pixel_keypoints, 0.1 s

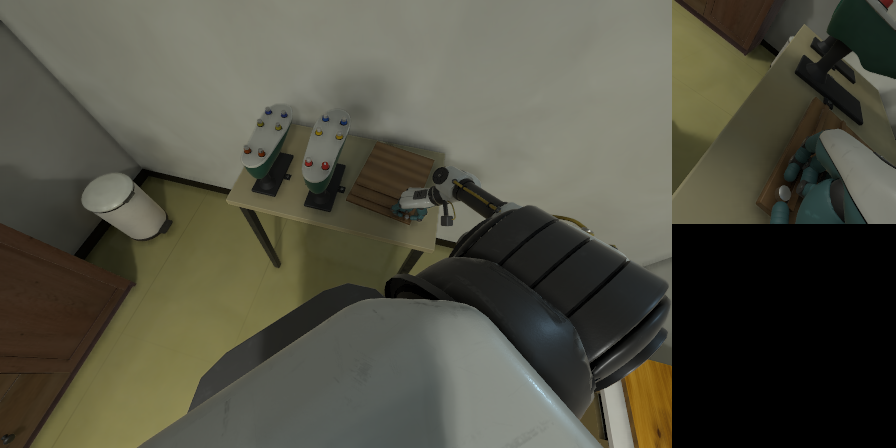R 231 -21 897, 0 48 88, -95 -28 15, 12, tips 17 28 106, 18 66 108, 6 44 74, -10 40 66, -22 39 60. Base. Head -33 61. Camera 785, 0 -48 -88

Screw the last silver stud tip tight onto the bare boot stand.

R577459500572490501565488499t500505500i500495500m500499500r500500499l500500500 B500500500
